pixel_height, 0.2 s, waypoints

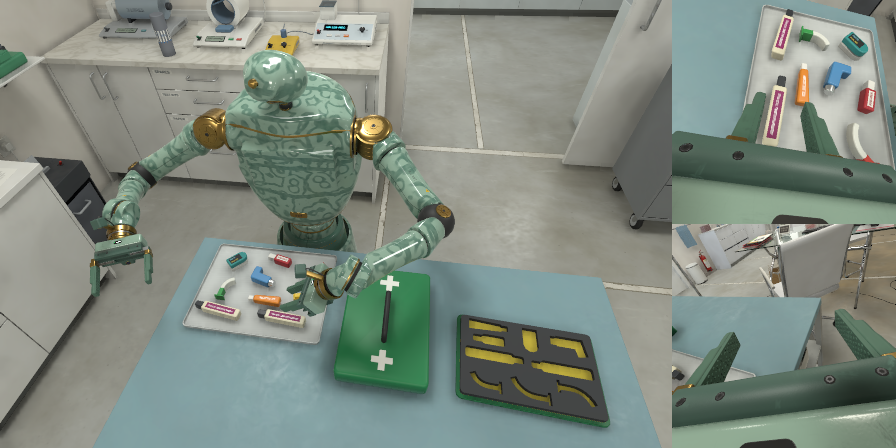R -548 768 567, 26 23 -94, -96 0 -27, 110. L -149 820 550, -75 64 18, 23 0 97, 42. Base. Camera 931, -3 72 70, 100 4 0

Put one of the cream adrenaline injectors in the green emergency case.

R121284163 L288298109500500499500 B500500500
